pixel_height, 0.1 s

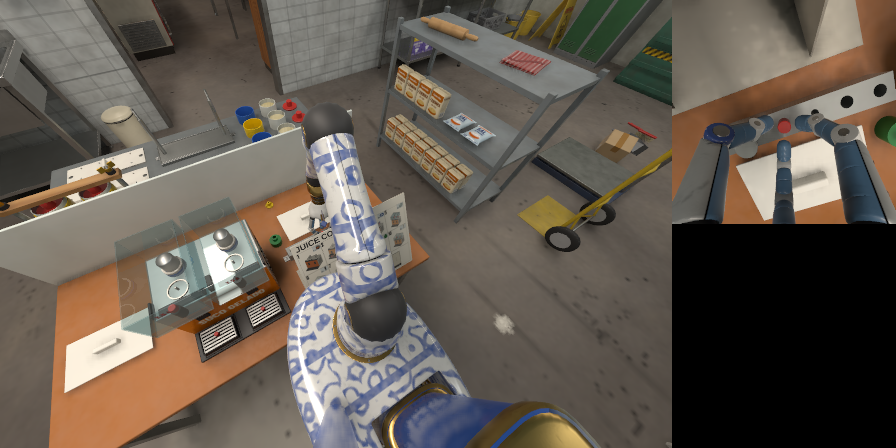R -52 797 491, 4 97 -22, -94 11 32, 29, tips 0 -22 146, 20 12 147, -19 11 147. Base. Camera 879, 0 84 55, 100 0 0

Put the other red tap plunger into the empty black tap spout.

R322231067500500500499t500500501i499500500m501500500 B500500500
